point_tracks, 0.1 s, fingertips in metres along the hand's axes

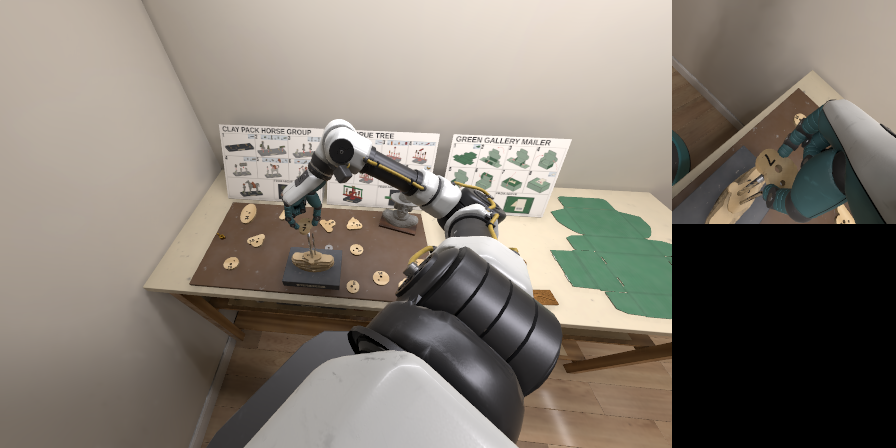R -81 -1 571, 5 76 65, -97 18 -13, 19, tips 14 22 124, 15 67 125, 7 45 63, -10 43 56, -22 42 51. Base. Head -45 50. Camera 694, 0 -64 -77
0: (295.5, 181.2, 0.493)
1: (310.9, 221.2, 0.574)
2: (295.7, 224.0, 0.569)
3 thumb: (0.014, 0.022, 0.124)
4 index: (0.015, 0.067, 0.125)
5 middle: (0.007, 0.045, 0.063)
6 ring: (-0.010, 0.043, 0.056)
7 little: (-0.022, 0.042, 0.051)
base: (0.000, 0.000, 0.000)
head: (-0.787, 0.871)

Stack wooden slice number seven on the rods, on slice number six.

0: (299.1, 185.3, 0.495)
1: (310.7, 225.2, 0.575)
2: (301.6, 226.8, 0.572)
3 thumb: (0.015, 0.033, 0.122)
4 index: (0.017, 0.055, 0.122)
6 ring: (-0.010, 0.042, 0.056)
7 little: (-0.021, 0.042, 0.051)
head: (-0.786, 0.872)
